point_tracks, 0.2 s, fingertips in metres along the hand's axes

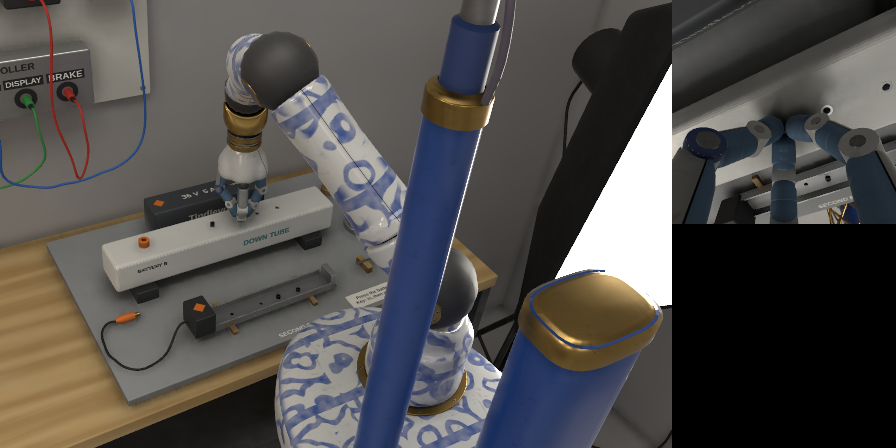R -176 -23 1407, -12 78 62, 92 32 -23, 3, tips 0 -9 146, 9 5 147, -8 4 146. Base. Camera 1797, 11 -78 -61
0: (242.4, 156.7, 1.333)
1: (234.2, 208.8, 1.409)
2: (245.5, 212.8, 1.404)
3 thumb: (0.000, -0.009, 0.146)
4 index: (0.009, 0.005, 0.147)
5 middle: (-0.008, 0.004, 0.146)
base: (0.000, 0.000, 0.000)

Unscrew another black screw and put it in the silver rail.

0: (242.7, 157.0, 1.334)
1: (234.3, 210.8, 1.407)
2: (245.1, 211.8, 1.408)
3 thumb: (0.000, -0.006, 0.144)
4 index: (0.004, 0.002, 0.145)
5 middle: (-0.004, 0.002, 0.145)
